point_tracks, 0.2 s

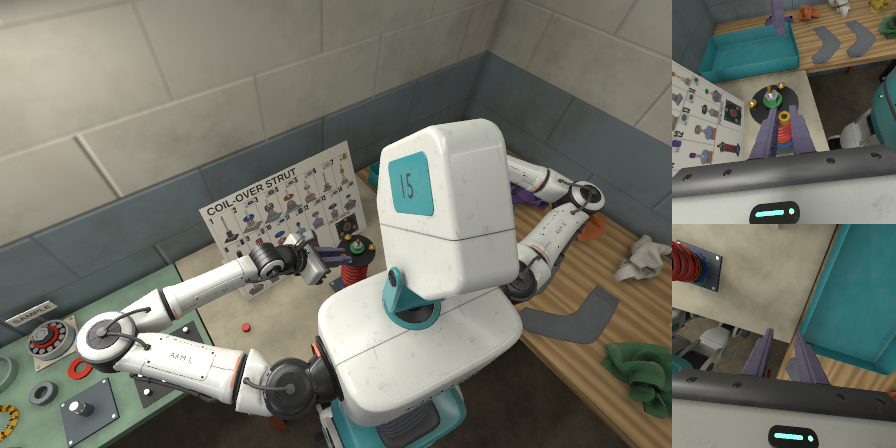R 318 -33 1073, -2 61 80, 70 -56 44, 36. L 19 87 926, 64 4 76, 55 67 -50, 19. Base. Camera 1856, 2 -61 -80
0: (447.0, 186.0, 0.978)
1: (431.4, 217.4, 1.061)
2: (441.5, 207.7, 1.085)
10: (310.9, 257.1, 0.834)
11: (346.0, 260.5, 0.916)
12: (337.9, 250.2, 0.935)
base: (0.000, 0.000, 0.000)

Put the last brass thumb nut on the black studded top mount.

0: (447.1, 185.9, 0.978)
1: (431.4, 217.4, 1.061)
2: (441.5, 207.7, 1.086)
10: (318.0, 254.4, 0.846)
11: (350.9, 256.6, 0.931)
12: (344.9, 249.2, 0.945)
